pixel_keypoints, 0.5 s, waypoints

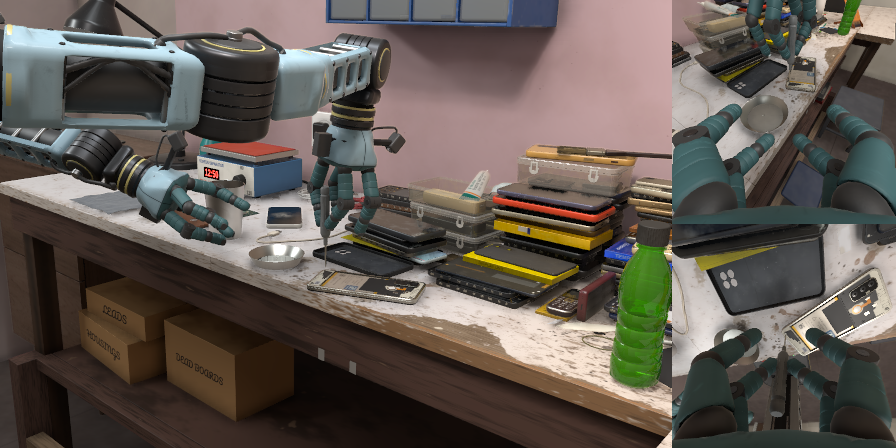R 3 -6 1032, -14 95 28, 52 31 -79, 44, tips 19 -30 131, 19 30 131, -19 10 129, -19 -14 131. L -160 0 1065, 89 46 -3, -17 27 -95, 87, tips 19 52 131, 19 -51 131, -19 -18 131, -19 18 131. Camera 1070, 1 -96 -27

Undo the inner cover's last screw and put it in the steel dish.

R502375464513490478480509481i500500500m500485493r500518492 L318442500379512502401485498t500500500i500500500m500500499r500500499
